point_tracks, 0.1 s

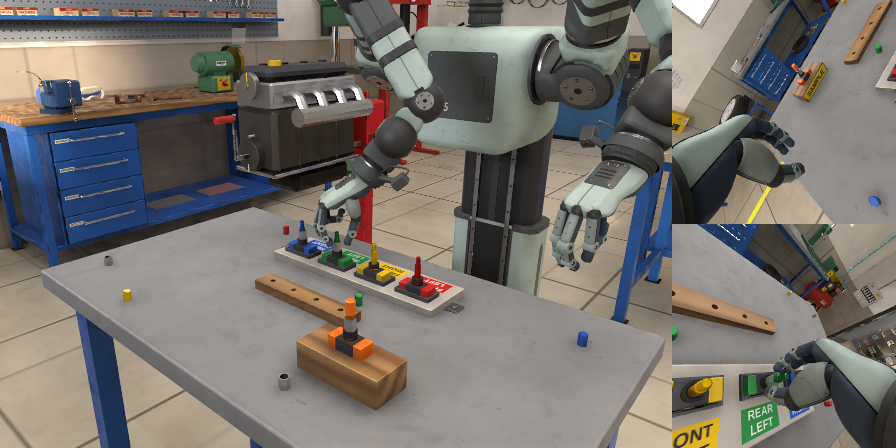R 4 27 958, 0 94 34, -100 1 -2, 19, tips 12 24 104, 20 55 105, 5 55 105, -8 33 55. L 289 39 654, 1 94 35, 84 -19 51, 22, tips 12 -22 105, 20 -56 105, 5 -56 105, -9 -34 55. Base. Camera 411, 0 -94 -34
0: (337.3, 171.7, 0.917)
1: (348.4, 238.3, 0.958)
2: (326.3, 238.6, 0.957)
3: (0.012, 0.024, 0.104)
4: (0.020, 0.055, 0.105)
5: (0.005, 0.055, 0.105)
6: (-0.008, 0.033, 0.055)
10: (592.9, 157.1, 0.613)
11: (587.8, 251.7, 0.665)
12: (566.2, 259.5, 0.644)
13: (0.012, -0.022, 0.105)
14: (0.020, -0.056, 0.105)
15: (0.005, -0.056, 0.105)
16: (-0.009, -0.034, 0.055)
base: (0.000, 0.000, 0.000)

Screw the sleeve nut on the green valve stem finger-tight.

0: (336.9, 171.7, 0.918)
1: (346.9, 236.7, 0.967)
2: (327.2, 240.5, 0.950)
6: (-0.008, 0.034, 0.054)
10: (592.7, 157.1, 0.613)
11: (587.7, 251.8, 0.665)
12: (566.4, 259.5, 0.644)
13: (0.013, -0.022, 0.105)
15: (0.005, -0.055, 0.105)
